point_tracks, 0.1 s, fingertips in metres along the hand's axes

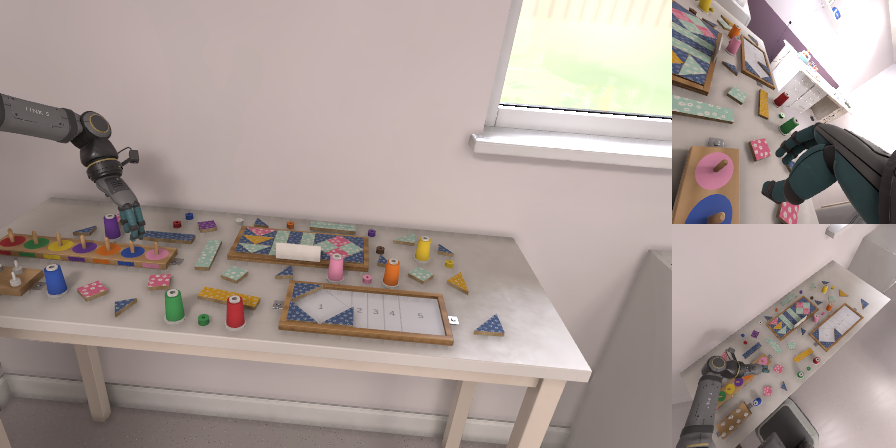R -417 15 942, -3 91 42, 69 32 -65, 32, tips 12 17 105, 20 62 106, 5 61 105. Base. Camera 567, 7 -89 -46
0: (120.8, 174.5, 0.891)
1: (125.7, 226.2, 0.959)
2: (136.0, 234.6, 0.925)
3 thumb: (0.012, 0.017, 0.105)
4 index: (0.020, 0.062, 0.106)
5 middle: (0.005, 0.061, 0.105)
base: (0.000, 0.000, 0.000)

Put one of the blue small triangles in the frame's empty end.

0: (104.8, 165.8, 0.925)
1: (110.0, 215.8, 0.993)
2: (119.8, 223.9, 0.961)
